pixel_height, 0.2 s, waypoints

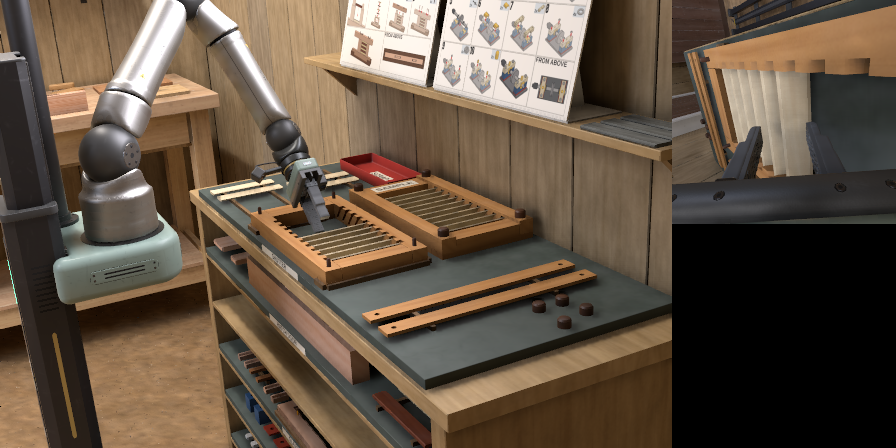R -77 573 1688, 32 65 -69, -27 76 60, 44. Base. Camera 640, -3 33 94, 100 8 0

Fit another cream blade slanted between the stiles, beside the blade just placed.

R316201096509500504500 B500500500
